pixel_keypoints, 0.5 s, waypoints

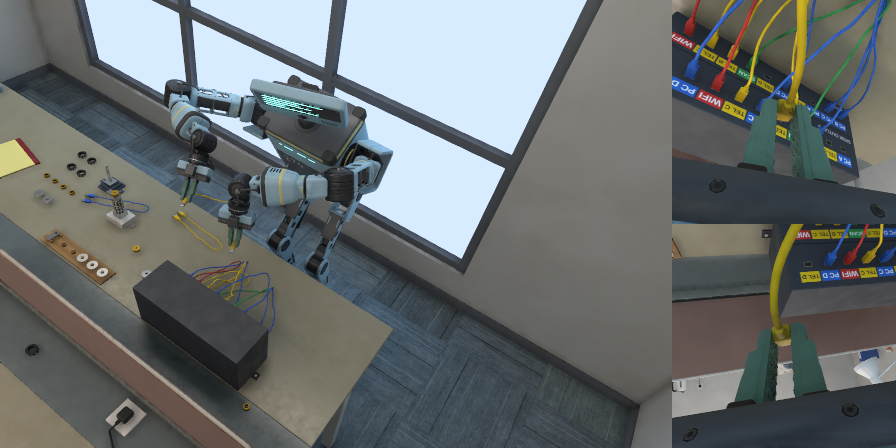R -519 -89 1737, -28 96 -5, 96 27 -9, 13. L -341 62 1677, -20 87 45, 96 26 -6, 13. Base. Camera 1568, 12 -68 -72

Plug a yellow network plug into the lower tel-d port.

R372463515355506521359510520 L404522546393571523388567525 B500500500
